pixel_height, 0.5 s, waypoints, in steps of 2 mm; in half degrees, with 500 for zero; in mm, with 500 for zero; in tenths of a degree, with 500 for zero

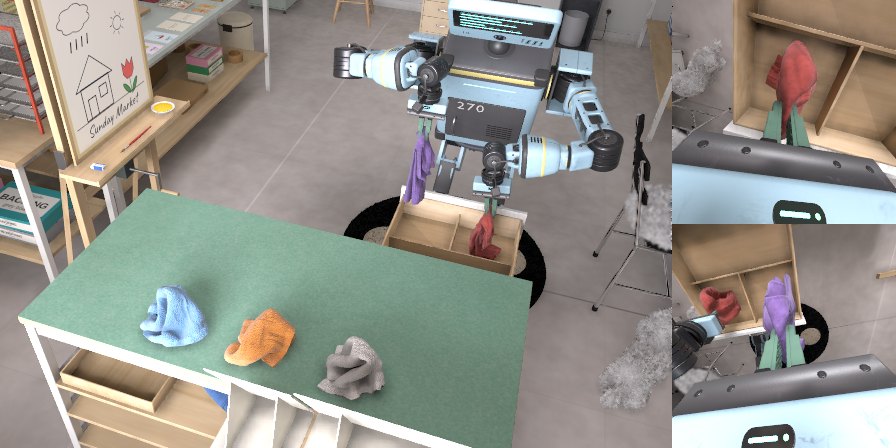R 298 960 1635, 0 100 2, -96 -1 29, 8. L 534 1198 1571, 12 99 -5, -94 13 32, 8. Base. Camera 2019, 2 63 78, 100 -4 0

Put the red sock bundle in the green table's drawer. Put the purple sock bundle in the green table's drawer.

R422134529500500500497 L473217393502500507496 B500500500
